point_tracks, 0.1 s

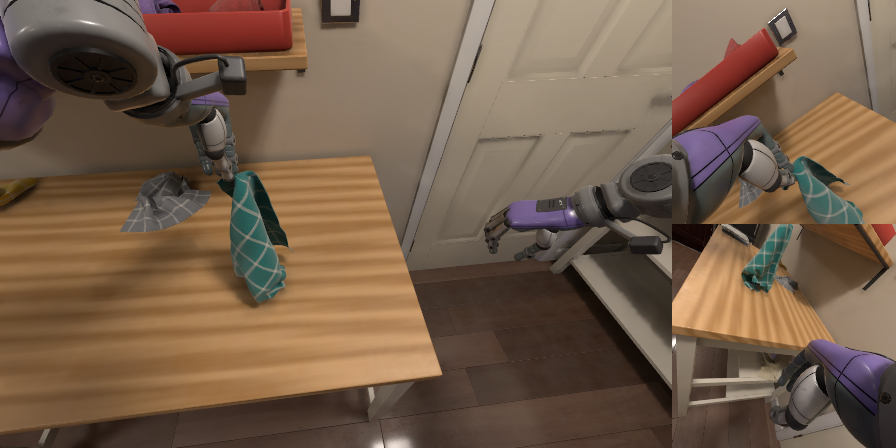R 334 52 537, 0 66 75, -87 -37 33, 29, tips 15 25 124, 21 69 125, 4 69 125, -12 70 121. L -151 -78 384, 0 65 76, 10 76 -64, 0, tips 15 -38 125, 20 -52 126, 4 -46 123, -12 -47 122. Base. Head -6 49. Camera 1320, 0 -66 -75
0: (540.9, 206.0, 0.447)
1: (520.3, 254.9, 0.529)
2: (493.1, 244.8, 0.545)
3: (0.015, 0.025, 0.124)
4: (0.021, 0.069, 0.125)
5: (0.004, 0.069, 0.125)
6: (-0.012, 0.070, 0.121)
10: (192.9, 76.1, 0.293)
11: (225.4, 171.4, 0.378)
12: (227.6, 162.3, 0.391)
13: (0.015, -0.038, 0.125)
14: (0.020, -0.052, 0.126)
15: (0.004, -0.046, 0.123)
16: (-0.012, -0.047, 0.122)
base: (0.000, 0.000, 0.000)
head: (-0.101, 0.850)

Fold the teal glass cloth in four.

0: (540.9, 206.0, 0.447)
1: (520.3, 255.0, 0.529)
2: (493.0, 244.8, 0.545)
5: (0.004, 0.070, 0.125)
10: (192.9, 76.0, 0.293)
11: (225.4, 171.3, 0.378)
12: (227.6, 162.3, 0.391)
13: (0.018, -0.070, 0.110)
14: (0.019, -0.031, 0.117)
15: (0.005, -0.042, 0.121)
head: (-0.100, 0.848)
